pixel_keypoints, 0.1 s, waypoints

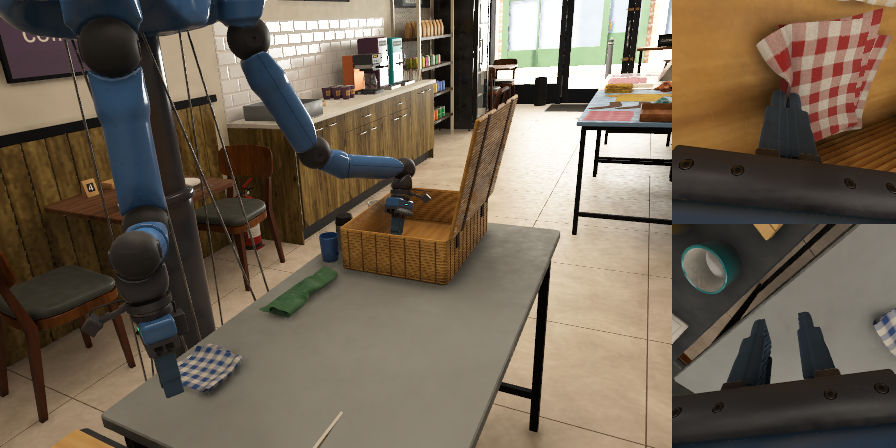R -271 261 845, 17 96 24, -48 -13 87, 29. L 193 43 1657, -12 99 -5, -63 -12 -77, 2. Base. Camera 1451, -7 -94 -34

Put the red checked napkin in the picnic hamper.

R318635501 L561466493556521495557522490 B500499500
